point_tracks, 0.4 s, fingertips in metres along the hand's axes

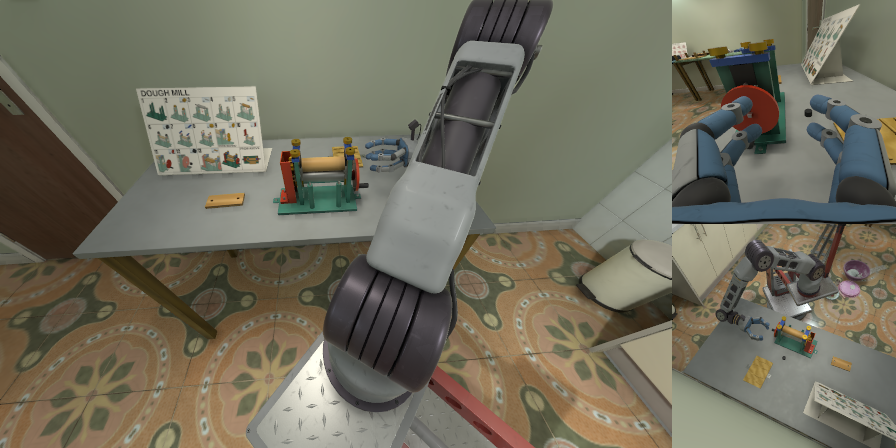R 114 -212 704, -99 14 3, -8 -68 73, 64, tips 19 -43 146, 18 37 147, -18 36 147, -18 -36 147. Base. Head -51 47. Camera 480, 0 -68 -73
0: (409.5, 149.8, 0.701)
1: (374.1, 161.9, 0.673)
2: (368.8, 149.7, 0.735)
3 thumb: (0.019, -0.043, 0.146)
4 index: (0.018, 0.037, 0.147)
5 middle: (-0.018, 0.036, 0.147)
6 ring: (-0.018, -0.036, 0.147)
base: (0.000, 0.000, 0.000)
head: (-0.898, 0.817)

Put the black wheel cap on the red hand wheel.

0: (387.1, 124.9, 0.717)
1: (352.0, 140.6, 0.714)
2: (349.9, 132.7, 0.758)
3 thumb: (0.019, -0.030, 0.146)
4 index: (0.018, 0.026, 0.146)
5 middle: (-0.018, 0.025, 0.146)
6 ring: (-0.018, -0.025, 0.146)
head: (-0.895, 0.817)
